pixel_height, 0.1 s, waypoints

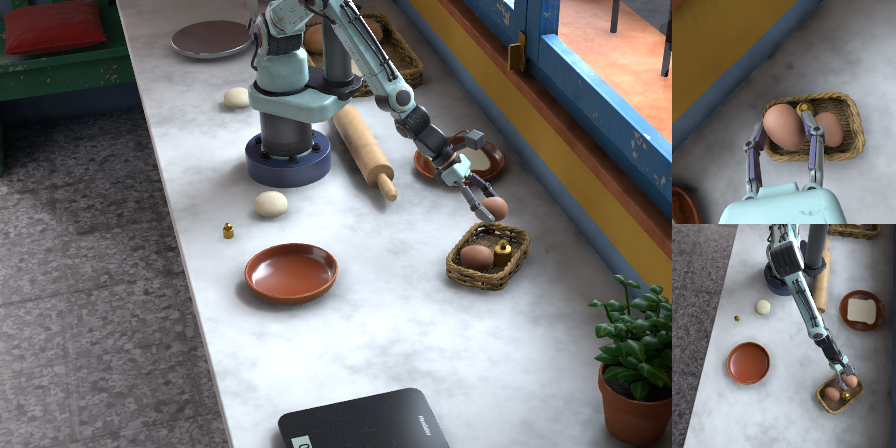R 222 1043 1613, 65 72 -26, -37 0 -93, 45. Camera 1137, -2 55 83, 100 4 0

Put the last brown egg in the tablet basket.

R489210087500500500495
